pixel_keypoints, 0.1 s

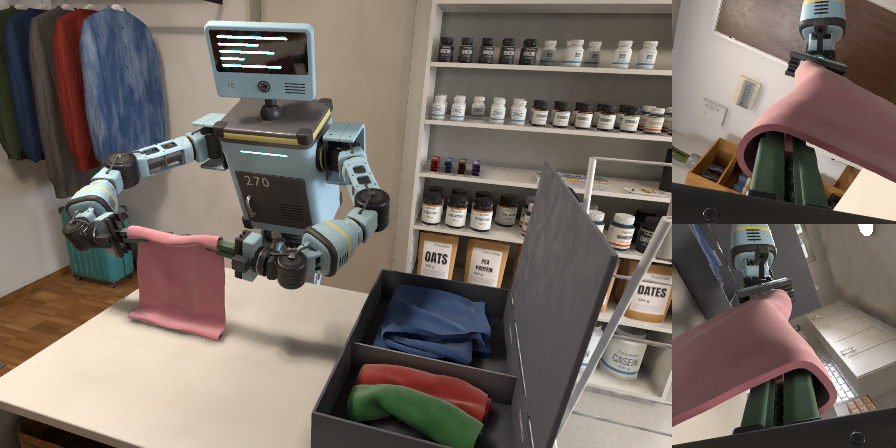R -491 30 1123, 95 2 -32, -13 -89 -44, 3. L -299 51 1058, -94 -26 20, -12 85 52, 3. Base. Camera 1467, 4 -94 -35

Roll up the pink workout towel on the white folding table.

R272514500310520499307512502 L421550500376534498376526502 B500500500
